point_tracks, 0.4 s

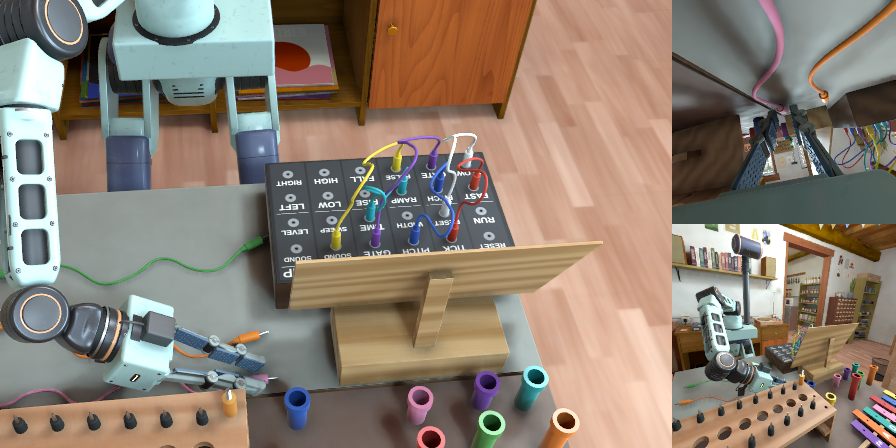R -117 196 1020, 82 33 47, -6 -76 64, 23. Base. Camera 933, 5 -65 -76
0: (162.4, 348.9, 0.964)
1: (246.2, 386.7, 1.006)
2: (246.6, 357.7, 1.034)
base: (0.000, 0.000, 0.000)

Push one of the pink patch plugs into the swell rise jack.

0: (163.6, 350.8, 0.969)
1: (247.1, 388.6, 1.011)
2: (247.6, 359.6, 1.038)
